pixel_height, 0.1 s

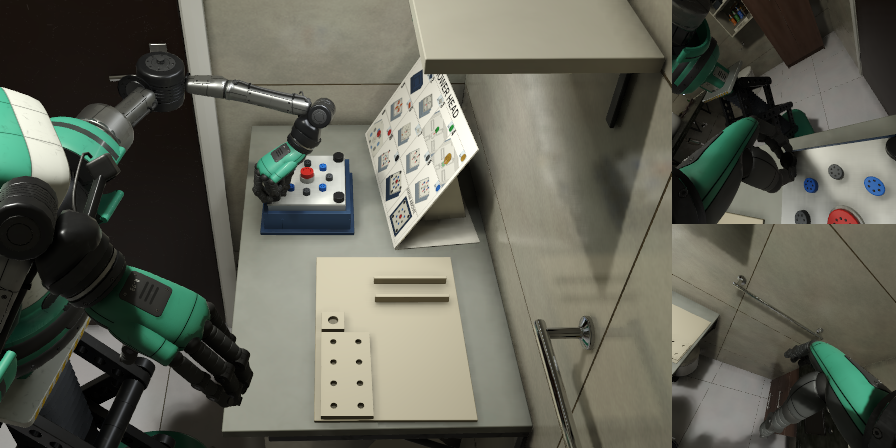R -146 607 435, 0 100 0, 98 0 -19, 96, tips 15 -12 123, 21 106 124, 4 106 125, -13 107 122, -28 104 102. L -125 1059 1210, -1 100 1, 92 0 40, 18, tips 15 -29 125, 24 -63 125, 5 -61 125, -10 -43 56, -22 -42 51. Base. Camera 1154, 1 69 72, 100 -1 0

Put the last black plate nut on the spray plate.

R184363547t500500500 L273192096500465500502t500501500i500498500m500498500r500500500l500500500 B500500500
